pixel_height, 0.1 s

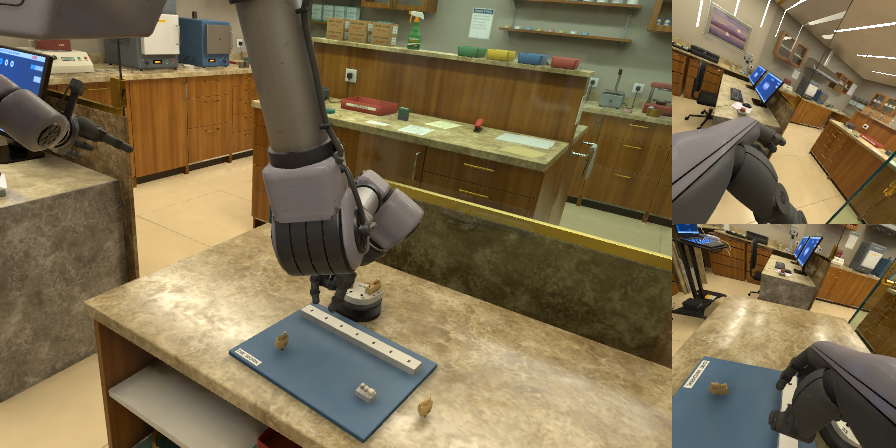R 26 500 808, -17 94 -28, -59 13 79, 14, tips 15 26 124, 22 67 125, 5 44 74, -11 40 66, -27 38 59. L -429 270 976, 54 47 70, 78 3 -63, 96, tips 15 12 123, 26 -105 124, 5 -106 125, -16 -106 122, -40 -102 103. Base. Camera 580, 3 39 92, 100 -9 0

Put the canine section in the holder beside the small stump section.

R306311073501493503501t500500500i500500500m500499499r500500500l500500500 L109140310 B500500500
